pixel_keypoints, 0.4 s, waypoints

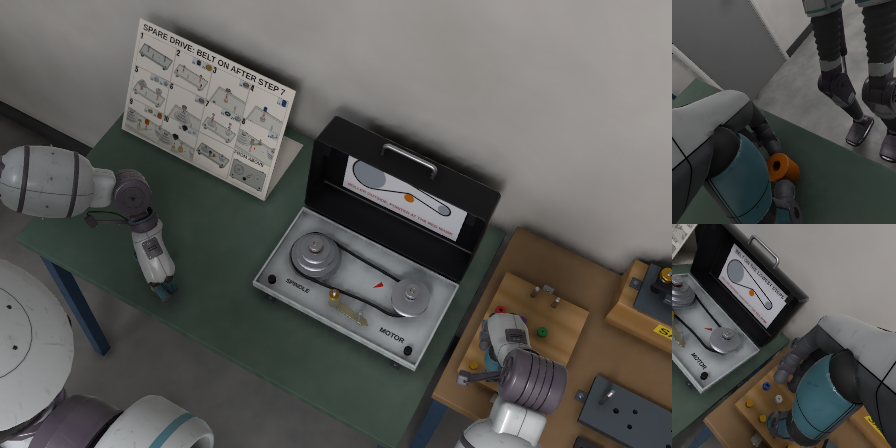R 281 244 1500, -5 49 87, 15 -86 49, 34, tips 21 30 153, 34 85 155, 9 85 154. L -402 137 1885, -5 49 87, -52 -76 39, 16, tips 24 -31 133, 26 -81 135, 9 -54 92. Base. Camera 2537, 5 -49 -87

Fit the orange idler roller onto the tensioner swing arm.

R668662500652722499654676501t500500500i500500500m500500500 L316553500323583498325594501t500492499i501507498m500500493 B500500500
